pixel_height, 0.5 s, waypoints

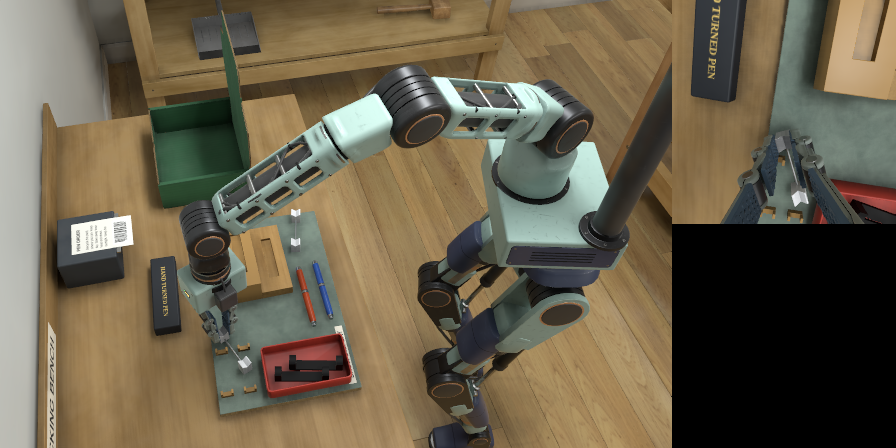R -173 1068 640, -1 100 0, 79 1 61, 18. Base. Camera 1118, 3 77 64, 100 -3 0

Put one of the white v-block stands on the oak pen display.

R222268128500517499492 B500500500
